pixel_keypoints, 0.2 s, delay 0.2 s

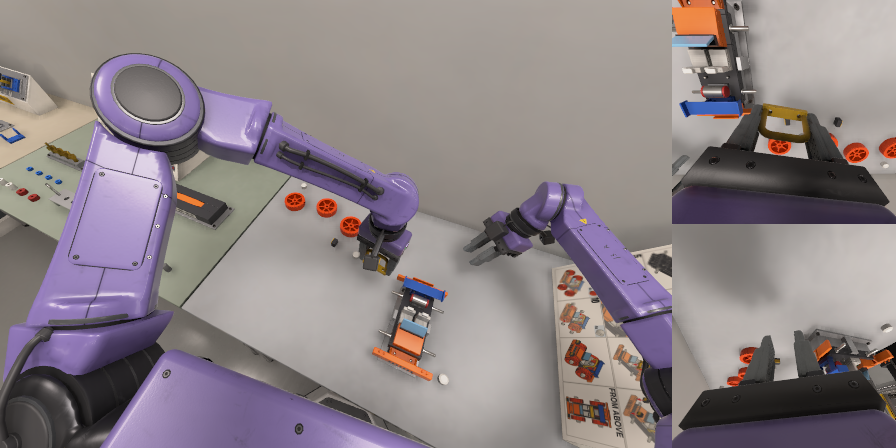R 356 80 661, -42 59 69, 9 78 -61, 30. L 96 85 591, 0 61 79, -82 -46 35, 59. Base. Camera 1522, 0 -62 -79

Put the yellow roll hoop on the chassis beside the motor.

R677504500632532500640557500 L604561403570592412602612426 B500500500
